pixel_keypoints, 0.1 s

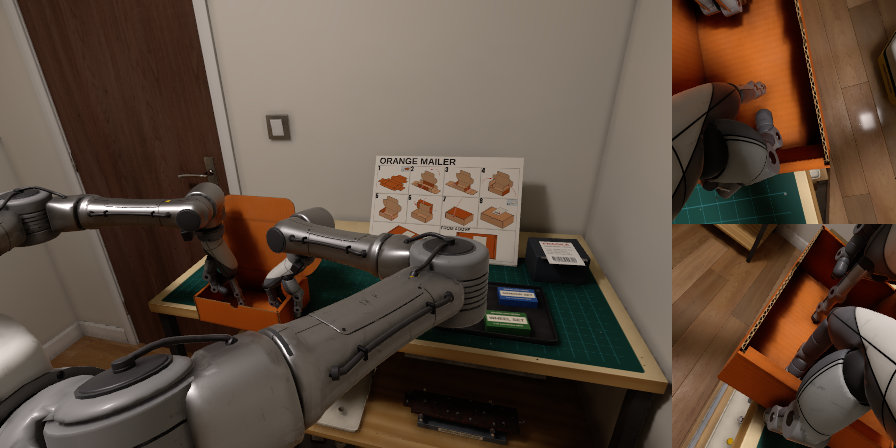R -107 207 889, 23 91 34, -91 7 42, 8, tips 16 34 134, 18 58 132, 6 59 131, -11 60 129. L -324 167 940, -58 76 31, -82 -51 -28, 0, tips 29 -90 91, 30 -155 105, 6 -43 69, -10 -39 64. Base. Camera 1419, -7 -91 -41

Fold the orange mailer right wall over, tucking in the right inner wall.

R443563497463631497447630503t499494500i502514502m501509502r500510501 L394555508364602504371608505t500500500i497498497m500500500r499499500 B500500500
